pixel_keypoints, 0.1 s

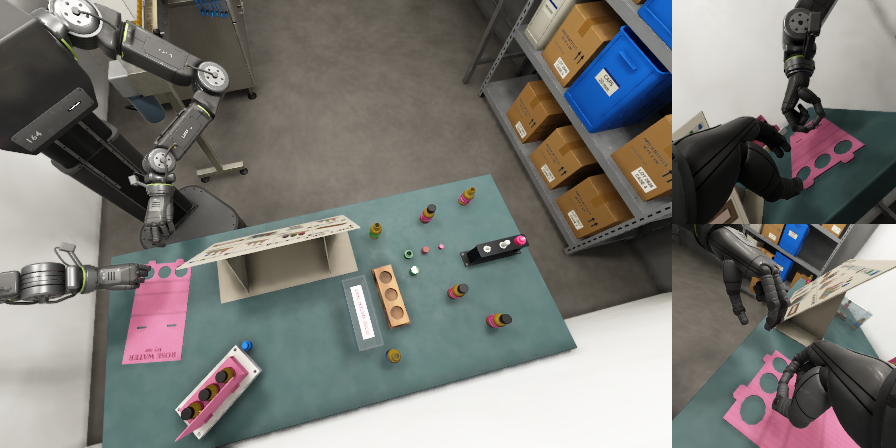R -521 129 811, -2 19 98, 99 -13 5, 0, tips 15 34 89, 17 44 91, 5 37 55, -8 35 49, -18 35 43. L -471 38 825, -2 79 61, -10 -61 79, 34, tips 13 -16 104, 20 -63 105, 5 -63 105, -8 -33 55, -18 -32 50. Base. Camera 853, -1 -38 -93

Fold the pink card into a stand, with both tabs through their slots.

R282558531306571522318569522t499487502i498515501m500500506r500499503l500499504 L315478490334521495325544486t500500500i500500500m500500500r500500500l500500500 B500500500
